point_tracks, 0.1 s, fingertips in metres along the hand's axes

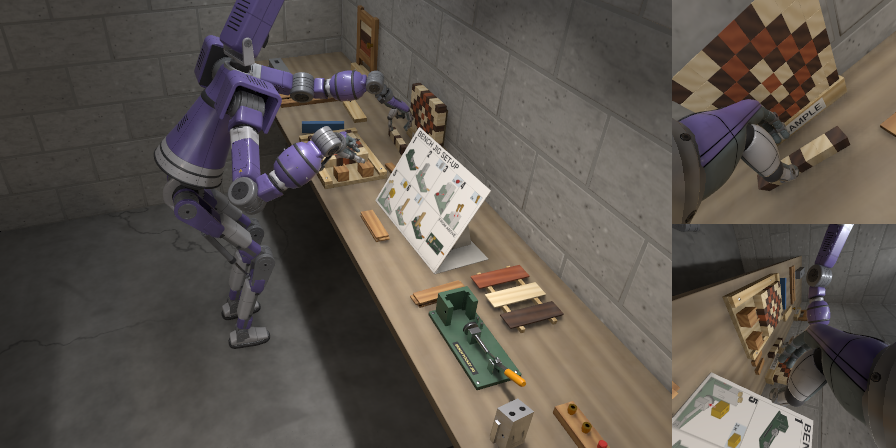R 73 -224 1889, 74 34 58, -34 -56 76, 43, tips 15 18 124, 24 77 126, 6 76 125, -10 40 66. L 255 -392 2336, 0 80 59, -98 12 -17, 45, tips 15 -17 124, 24 -77 125, 6 -77 125, -10 -40 66. Base. Camera 1966, 0 -81 -59
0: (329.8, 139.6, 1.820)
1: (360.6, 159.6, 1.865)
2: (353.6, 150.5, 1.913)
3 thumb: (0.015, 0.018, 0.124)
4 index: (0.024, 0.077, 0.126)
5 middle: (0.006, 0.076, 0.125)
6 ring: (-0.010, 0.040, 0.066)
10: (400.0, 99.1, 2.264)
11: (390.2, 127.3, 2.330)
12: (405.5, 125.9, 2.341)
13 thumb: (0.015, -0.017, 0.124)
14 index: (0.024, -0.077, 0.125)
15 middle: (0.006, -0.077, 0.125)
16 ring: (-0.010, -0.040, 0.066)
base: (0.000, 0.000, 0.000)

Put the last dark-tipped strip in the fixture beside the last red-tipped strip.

0: (329.8, 139.5, 1.820)
1: (360.7, 159.6, 1.865)
2: (353.6, 150.5, 1.913)
6 ring: (-0.010, 0.040, 0.065)
10: (399.6, 103.7, 2.276)
11: (390.8, 131.6, 2.342)
12: (404.3, 130.3, 2.352)
13 thumb: (0.015, -0.022, 0.124)
14 index: (0.024, -0.072, 0.125)
15 middle: (0.006, -0.073, 0.125)
